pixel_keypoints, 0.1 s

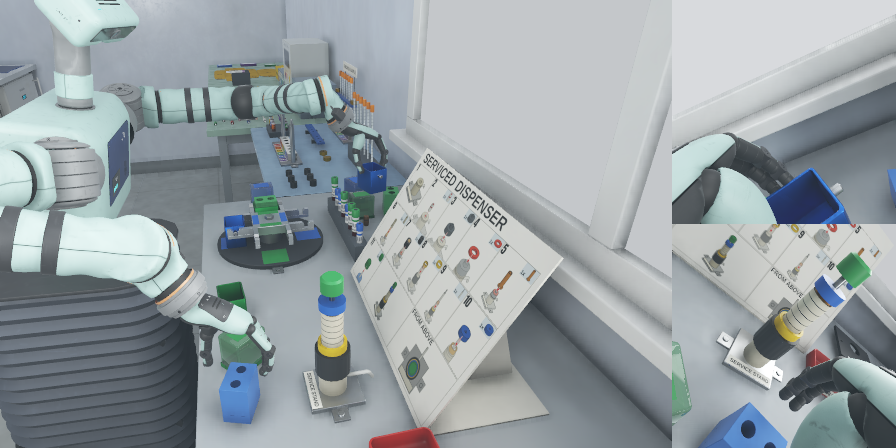R -136 187 641, 0 89 46, 99 5 -10, 67, tips 13 0 105, 18 79 105, 3 79 105. L 84 -133 1090, 18 97 15, -88 22 -41, 41, tips 12 -11 104, 18 -64 105, 3 -64 105. Base. Camera 544, -1 -89 -45

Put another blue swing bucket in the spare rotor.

R391595500372699499429706500t500500500i500500500m500500500 L501334490498415493517411484t501480496i500513497m500507499 B500500500
